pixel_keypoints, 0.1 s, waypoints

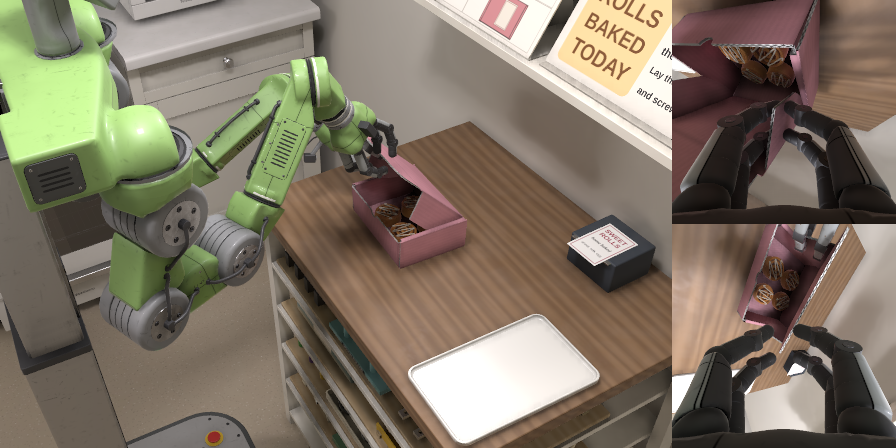R 81 -123 1469, 49 43 76, 44 -87 21, 21, tips 18 -18 146, 18 18 147, -18 18 147, -18 -18 146. L 87 -137 1683, 79 53 31, -12 -37 92, 0, tips 18 7 147, 18 -9 147, -18 -9 147, -18 6 145. Base. Camera 1973, -3 -76 -65

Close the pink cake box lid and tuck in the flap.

R493330536521390535536363526t500500500i500500500m500500500r500500500 L496358501538402502541408499t500494497i499509496m499509496r500498500 B501500500
